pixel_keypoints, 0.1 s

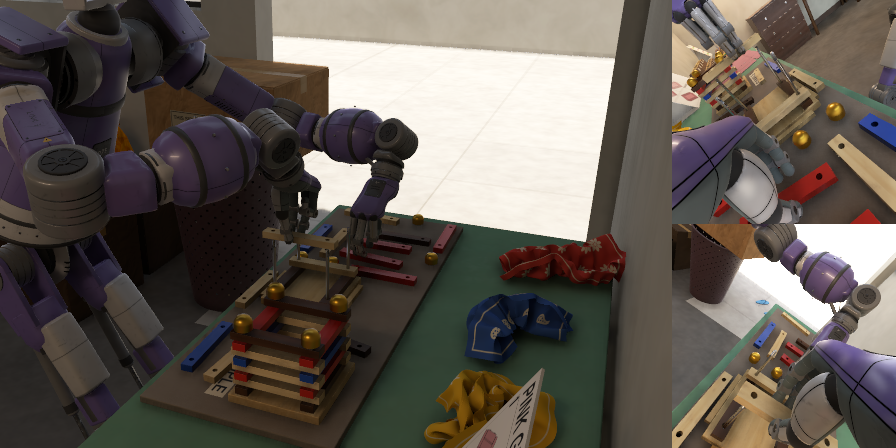R -74 14 1190, -1 92 40, 37 -36 85, 15, tips 15 32 124, 24 61 125, 6 62 125, -11 43 56. L 58 43 1401, 0 92 40, 47 -35 81, 27, tips 15 -26 125, 24 -68 125, 7 -68 125, -10 -40 66. Base. Camera 634, 1 -92 -39

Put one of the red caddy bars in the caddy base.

R455415502454519507458511497t502519493i498491497m500491496r500500500 L529451502532529500523541503t500500500i500500500m500500500r500500500 B500500500
